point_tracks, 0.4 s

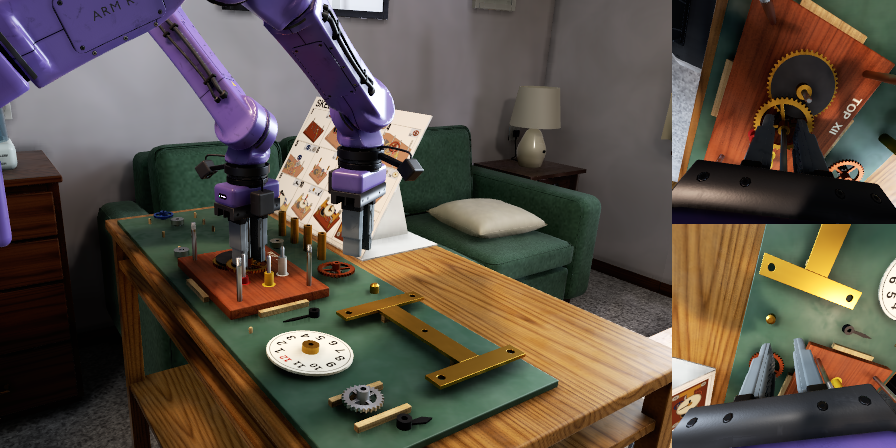R 33 32 884, -2 95 30, -46 25 -85, 26. L -142 51 924, -3 95 30, 67 -20 71, 26. Base. Camera 1179, 3 -95 -30
0: (359.1, 167.5, 0.848)
1: (362.6, 239.3, 0.904)
2: (349.9, 247.7, 0.864)
10: (246.4, 182.5, 0.888)
11: (258.6, 251.1, 0.940)
12: (236.7, 258.0, 0.907)
base: (0.000, 0.000, 0.000)

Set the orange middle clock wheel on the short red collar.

0: (354.9, 169.0, 0.863)
1: (358.6, 239.5, 0.918)
2: (346.0, 247.9, 0.878)
10: (243.4, 143.5, 0.875)
11: (255.9, 215.2, 0.927)
12: (233.5, 220.9, 0.895)
